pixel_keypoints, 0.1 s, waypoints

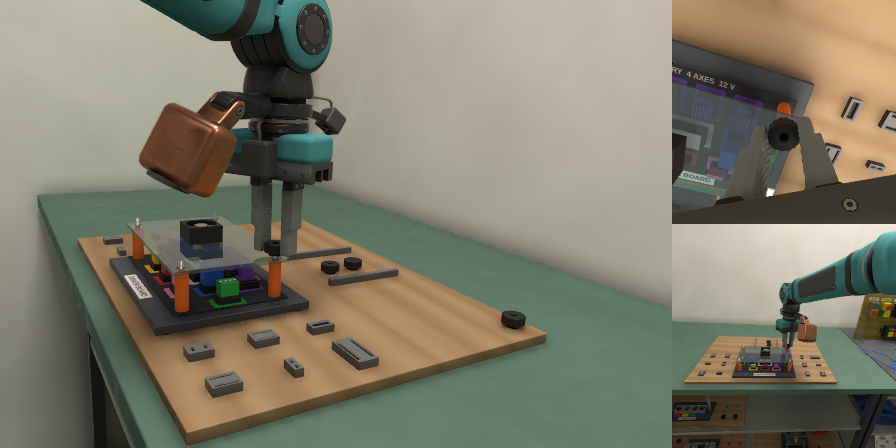R -67 20 617, -5 97 23, 88 15 -45, 24. Camera 256, 5 -97 -23

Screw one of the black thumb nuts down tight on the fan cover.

R443363500420519504461531496
